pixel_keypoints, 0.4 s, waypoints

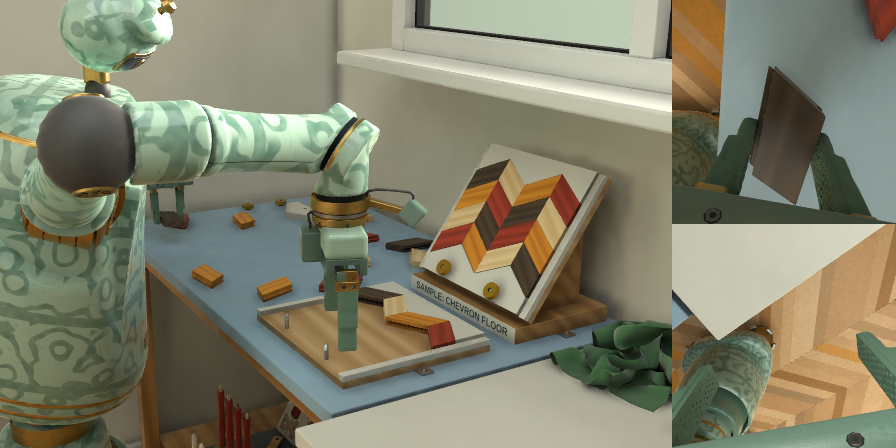R 4 112 1062, 0 96 29, 13 28 -95, 110. L -375 -16 2022, 1 95 30, 90 -14 42, 43. Base. Camera 628, 0 -96 -29

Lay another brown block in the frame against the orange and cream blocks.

R503496500 L366419457380500451357501464 B500500500
